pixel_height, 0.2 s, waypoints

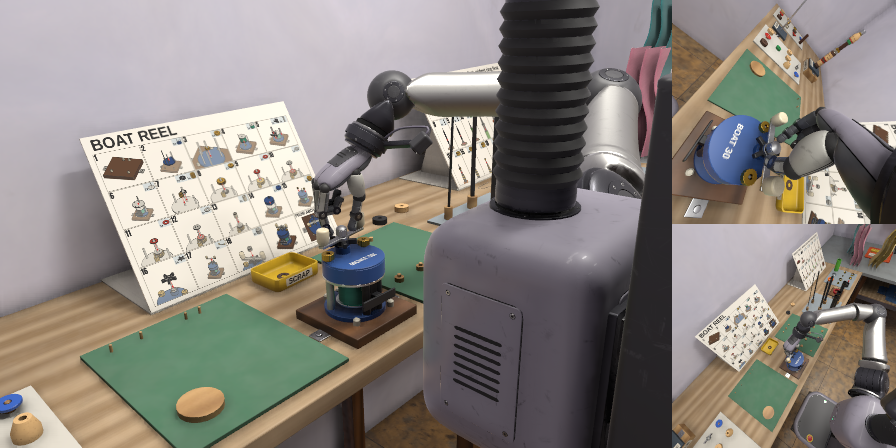R -9 295 781, 1 100 1, -91 1 -41, 12, tips 12 22 104, 13 57 105, 6 37 62, -8 34 55. Base. Camera 429, -2 35 94, 100 5 0

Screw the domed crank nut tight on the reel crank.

R339226135499390500500t500500501i500501500m500500500r500500499 B500501500
